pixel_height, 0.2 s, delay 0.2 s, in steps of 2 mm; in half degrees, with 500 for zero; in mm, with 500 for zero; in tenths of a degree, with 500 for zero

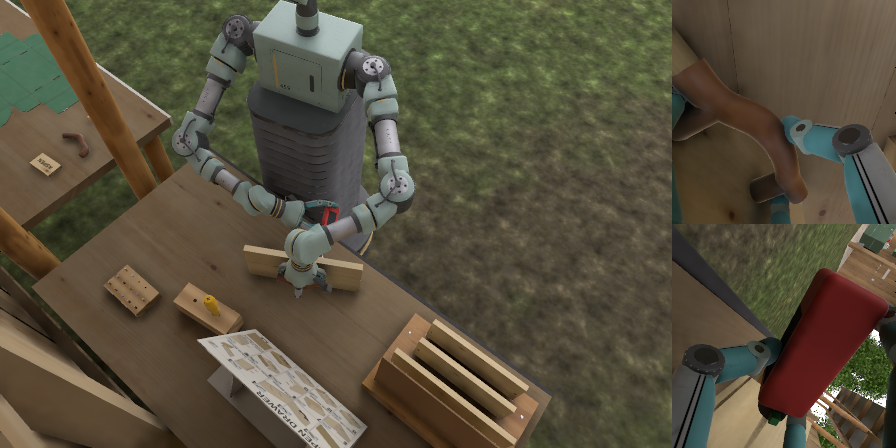R -9 1318 791, 90 43 -12, 42 -90 -11, 77, tips 0 -9 144, 59 39 150, -44 41 150. L -80 1297 566, -8 100 -5, -13 -6 -99, 82, tips 0 4 144, 59 -33 147, -63 -42 147. Base. Camera 2141, 2 86 52, 100 -2 0

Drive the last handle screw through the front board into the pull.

R324226411501502500485t500532473i479478503m516469499 L299286422501499499485t500471477i471516502m528524504 B500500500
